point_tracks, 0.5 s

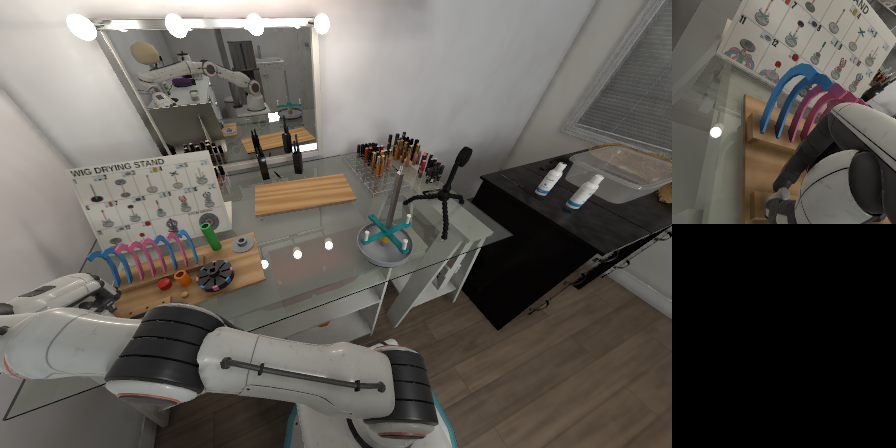R -611 236 592, 9 66 75, 6 -75 66, 0, tips 21 52 177, 23 81 178, 9 62 104, -14 57 92, -30 56 83. Base. Camera 631, 0 -72 -69
0: (57.8, 292.9, 0.502)
1: (100.9, 316.2, 0.585)
2: (106.5, 308.5, 0.598)
3: (0.021, 0.052, 0.177)
4: (0.023, 0.081, 0.178)
5: (0.009, 0.062, 0.104)
6: (-0.014, 0.057, 0.092)
7: (-0.030, 0.056, 0.083)
base: (0.000, 0.000, 0.000)

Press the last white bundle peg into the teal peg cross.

0: (56.5, 292.0, 0.500)
1: (100.1, 315.6, 0.583)
2: (105.7, 307.9, 0.596)
3: (0.022, 0.060, 0.175)
4: (0.023, 0.074, 0.177)
5: (0.009, 0.061, 0.096)
6: (-0.014, 0.058, 0.085)
7: (-0.029, 0.058, 0.077)
base: (0.000, 0.000, -0.001)
